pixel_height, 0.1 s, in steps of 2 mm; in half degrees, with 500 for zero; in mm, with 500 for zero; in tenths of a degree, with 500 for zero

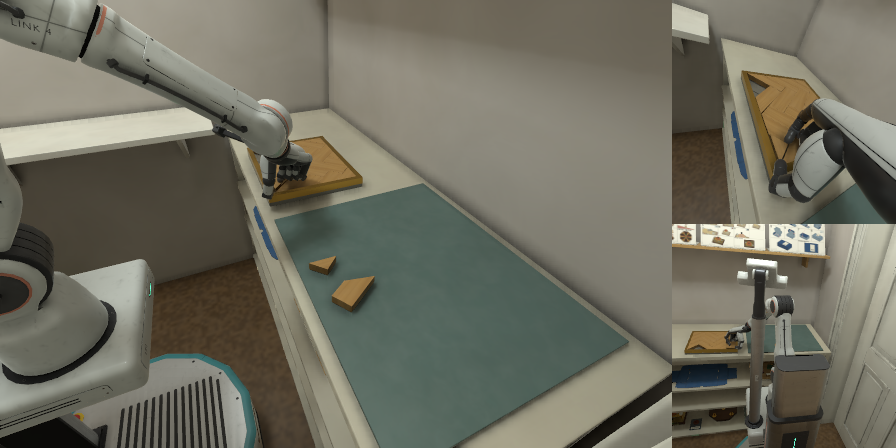R -167 454 752, -21 97 13, 30 -6 95, 21, tips 24 38 155, 24 96 157, 9 64 89, -14 61 79, -31 59 72. Base. Camera 1326, 0 61 79, 100 0 0

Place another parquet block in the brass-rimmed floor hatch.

R276188436500500500502t500499500i500502500m500500500r500500500l501500500 B500500500
